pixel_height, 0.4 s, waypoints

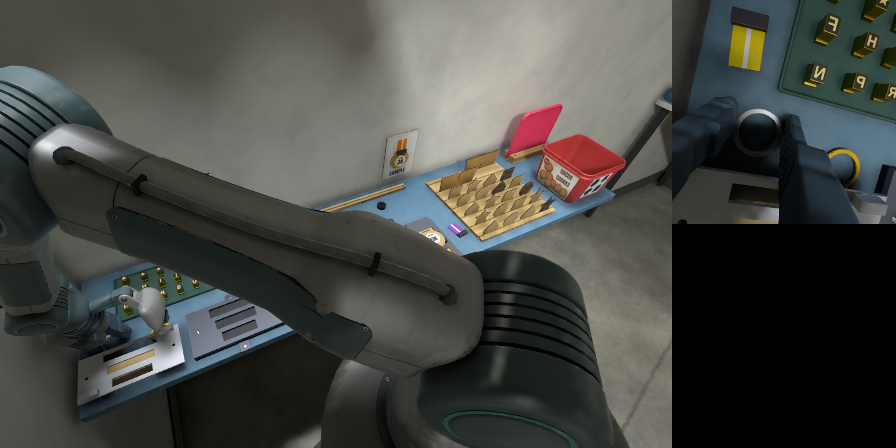R -453 717 352, -2 96 29, 91 -10 40, 44. Base. Camera 733, 0 73 68, 100 0 0

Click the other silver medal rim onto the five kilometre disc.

R116324040500501500494 B500500500
